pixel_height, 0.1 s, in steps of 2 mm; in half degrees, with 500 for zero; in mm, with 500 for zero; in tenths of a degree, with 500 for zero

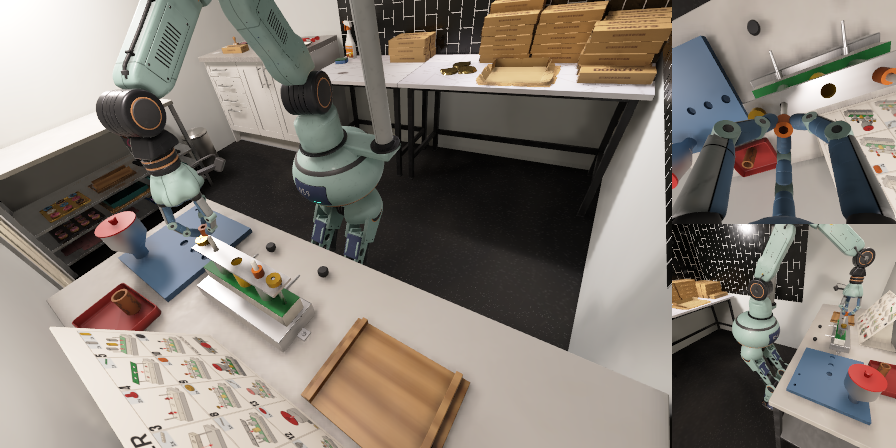R -354 382 489, 0 100 1, 8 0 -100, 16, tips 0 -16 146, 14 8 146, -13 8 146. Base. Camera 1397, -11 65 75, 99 17 0

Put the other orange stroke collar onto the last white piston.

R203229504500500500485t500510495i489492494m512492494 B500500500
